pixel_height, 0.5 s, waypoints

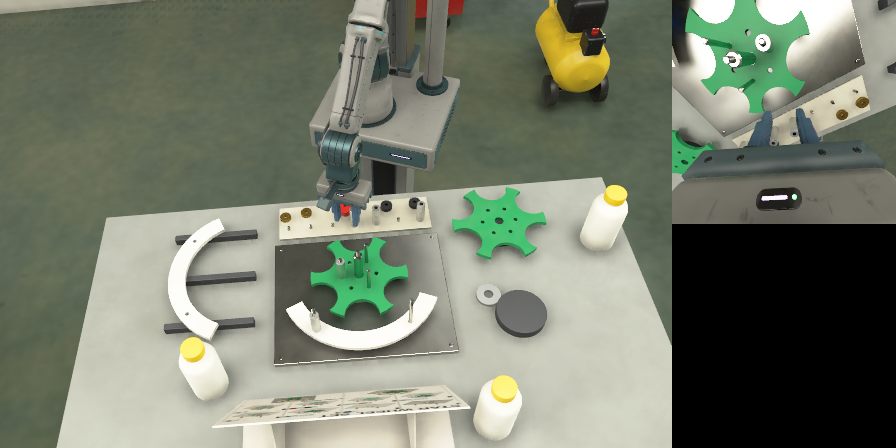R -50 1134 896, 0 100 0, -93 0 37, 34. Base. Camera 1259, -5 79 61, 100 7 0

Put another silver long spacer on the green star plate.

R352201083500475500500 B500500500
